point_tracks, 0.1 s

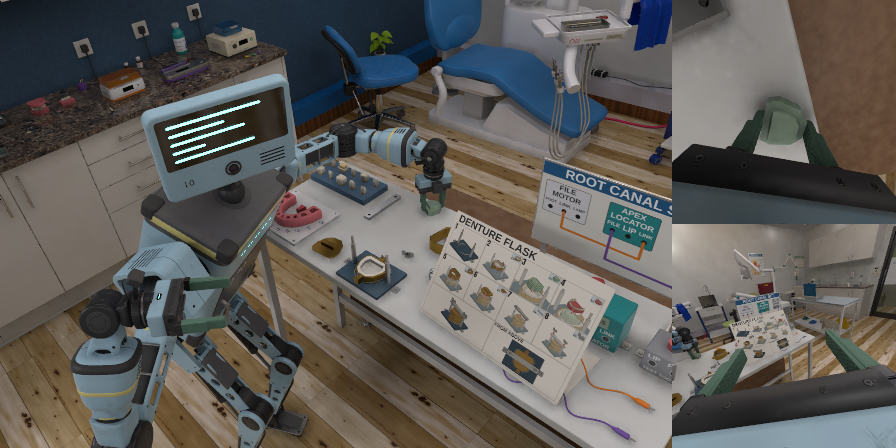R -211 142 996, 99 -9 8, 12 48 -87, 110. L 329 -64 1847, 8 79 61, 97 -20 12, 53. Base. Camera 1969, -9 -79 -61
0: (153.3, 307.1, 0.986)
1: (222.2, 280.0, 1.052)
2: (217.4, 323.0, 0.939)
10: (432.5, 174.4, 1.774)
11: (441.8, 202.1, 1.852)
12: (421.3, 206.3, 1.843)
base: (0.000, 0.000, 0.000)

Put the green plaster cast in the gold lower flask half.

10: (432.4, 172.2, 1.768)
11: (440.4, 200.3, 1.845)
12: (422.6, 203.9, 1.837)
